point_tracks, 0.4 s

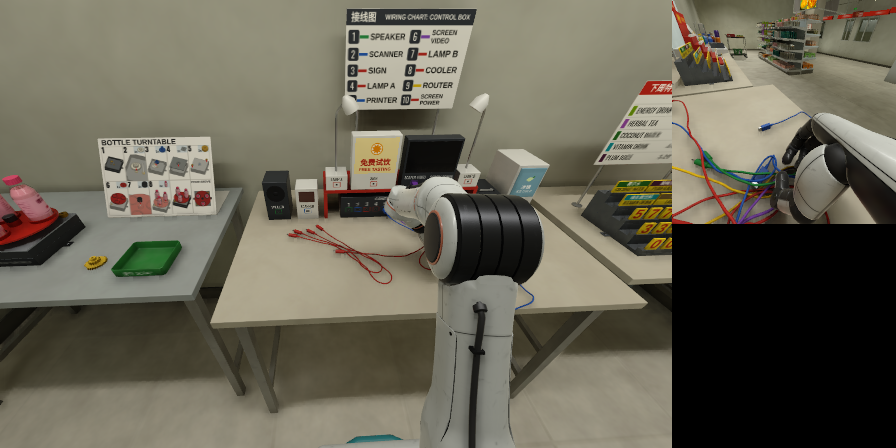R 379 97 850, 33 46 83, 75 40 -52, 4, tips 24 48 155, 25 86 157, 9 62 105, -14 57 94, -31 56 85. Base. Head -3 37. Camera 622, 0 -80 -60
0: (452.8, 237.8, 0.751)
1: (447.7, 251.2, 0.856)
2: (455.0, 254.6, 0.844)
3: (0.024, 0.048, 0.155)
4: (0.025, 0.086, 0.157)
5: (0.009, 0.062, 0.105)
6: (-0.014, 0.057, 0.094)
7: (-0.031, 0.056, 0.085)
base: (0.000, 0.000, 0.000)
head: (-0.051, 0.644)

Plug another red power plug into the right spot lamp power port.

0: (451.2, 239.8, 0.761)
1: (447.7, 253.2, 0.865)
2: (454.7, 256.8, 0.851)
4: (0.025, 0.085, 0.157)
7: (-0.030, 0.056, 0.084)
